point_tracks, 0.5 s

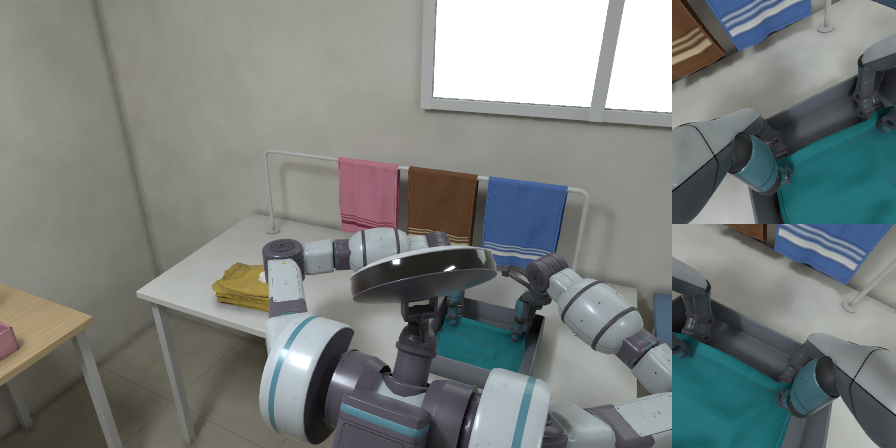R 527 324 1506, -28 95 17, 44 -3 90, 0, tips 21 49 152, 30 68 154, 6 67 154. L 362 294 1584, 0 100 2, -43 2 -90, 0, tips 22 -48 152, 30 -68 154, 6 -64 154. Base. Camera 1816, -4 -90 -44
0: (529.4, 296.1, 1.486)
1: (515.0, 334.9, 1.497)
2: (515.9, 333.3, 1.515)
3: (0.021, 0.049, 0.152)
4: (0.030, 0.068, 0.154)
5: (0.006, 0.067, 0.154)
10: (453.2, 279.6, 1.582)
11: (452.1, 319.1, 1.575)
12: (453.6, 317.9, 1.593)
13: (0.022, -0.048, 0.152)
14: (0.030, -0.068, 0.154)
15: (0.006, -0.064, 0.154)
base: (0.000, 0.000, 0.000)

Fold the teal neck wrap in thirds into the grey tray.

0: (529.4, 295.2, 1.484)
1: (514.4, 335.3, 1.482)
2: (516.9, 330.7, 1.531)
3: (0.021, 0.032, 0.153)
4: (0.030, 0.084, 0.155)
5: (0.006, 0.090, 0.154)
10: (453.2, 278.7, 1.580)
11: (451.2, 319.4, 1.562)
12: (455.2, 315.7, 1.609)
13: (0.021, -0.032, 0.153)
14: (0.030, -0.084, 0.155)
15: (0.006, -0.086, 0.155)
